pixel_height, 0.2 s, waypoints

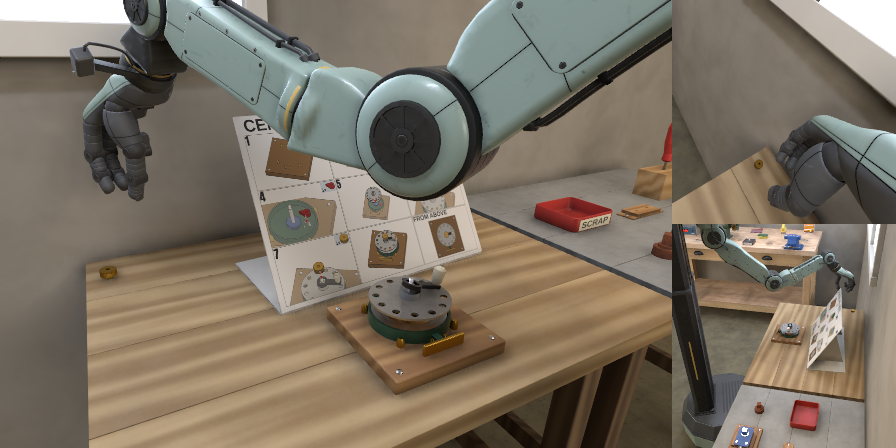R -302 187 621, -1 100 2, -79 -2 62, 36, tips 20 29 149, 31 84 150, 8 84 150, -13 48 79. Base. Camera 365, 0 37 93, 100 -1 0

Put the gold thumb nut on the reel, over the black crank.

R112181174501494502501t500500499r500500500 B500500500
